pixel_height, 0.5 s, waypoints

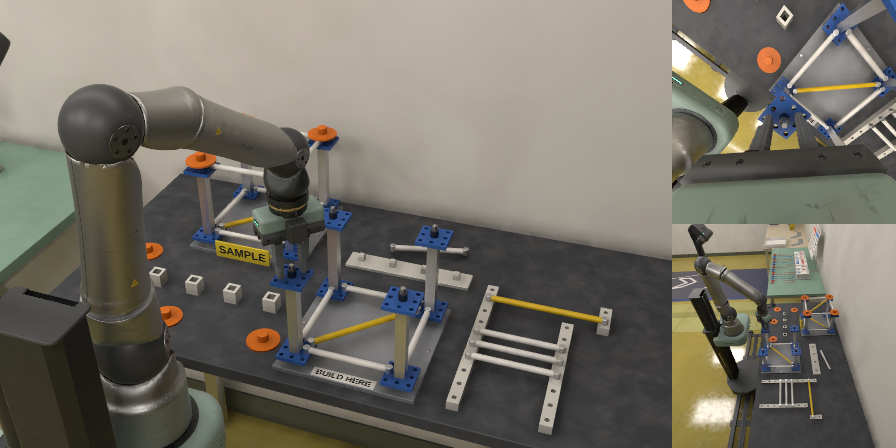R -93 816 1141, -1 100 0, 91 1 42, 31. Base. Camera 1032, -1 54 84, 100 2 0

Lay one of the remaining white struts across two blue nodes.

R314245263500493500493 B500500500
